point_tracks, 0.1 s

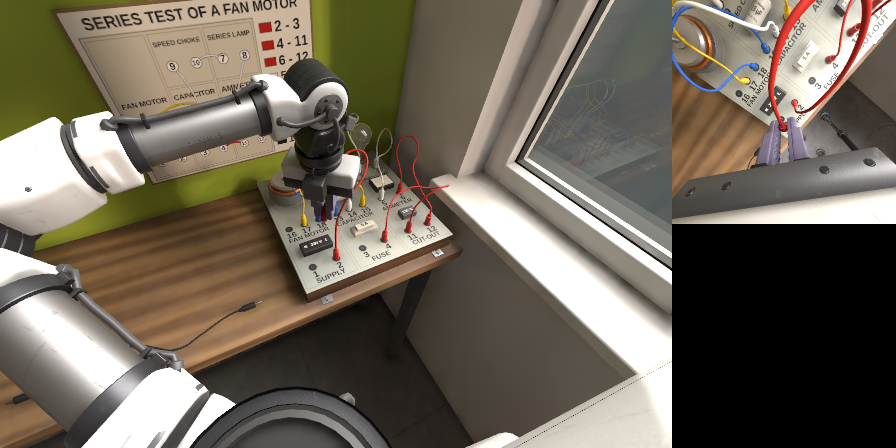R -21 -24 548, 2 59 81, 97 20 -17, 11. Base. Camera 567, 0 -68 -74
0: (319.3, 159.2, 0.451)
1: (315.2, 208.0, 0.550)
2: (331.7, 211.3, 0.545)
base: (0.000, 0.000, 0.000)

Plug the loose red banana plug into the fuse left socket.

0: (356.2, 168.7, 0.428)
1: (347.5, 209.5, 0.536)
2: (358.9, 210.1, 0.535)
